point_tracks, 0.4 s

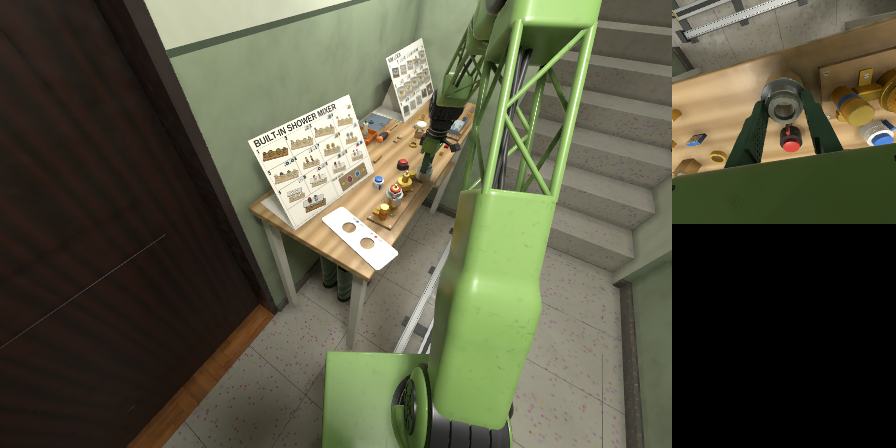R 345 -214 975, 0 66 75, -57 62 -54, 43. Camera 641, 0 -66 -76
0: (433.7, 139.2, 0.884)
1: (427.6, 163.5, 0.992)
2: (421.4, 171.6, 0.958)

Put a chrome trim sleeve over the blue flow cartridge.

0: (436.1, 123.3, 0.823)
1: (428.9, 151.6, 0.928)
2: (423.3, 158.6, 0.899)
